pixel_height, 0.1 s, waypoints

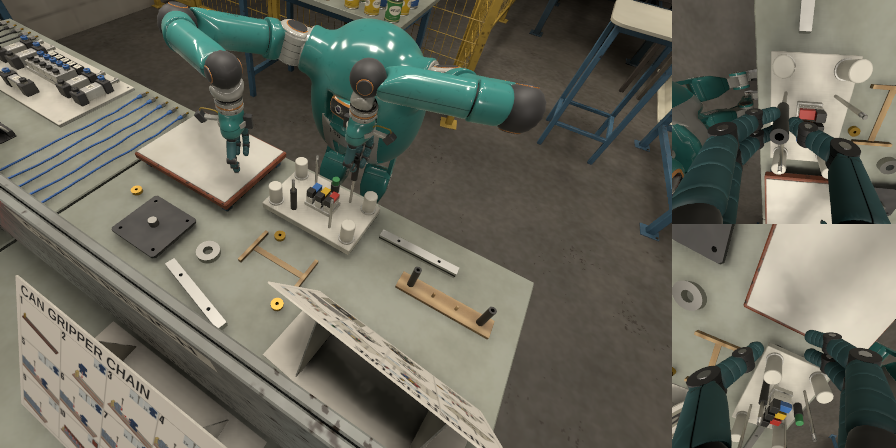R -196 610 672, -1 100 1, 3 -1 100, 45, tips 0 -31 146, 12 31 147, -12 31 147. L 99 584 649, 3 100 5, -52 5 -85, 7, tips 0 12 145, 12 -12 146, -12 -12 147. Base. Camera 765, 7 79 61, 100 -8 0

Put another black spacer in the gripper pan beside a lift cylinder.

R238158154500500500501t500500500i500500500m500501500 L352177132499500500493t500492497i500506498m500506498 B500500500
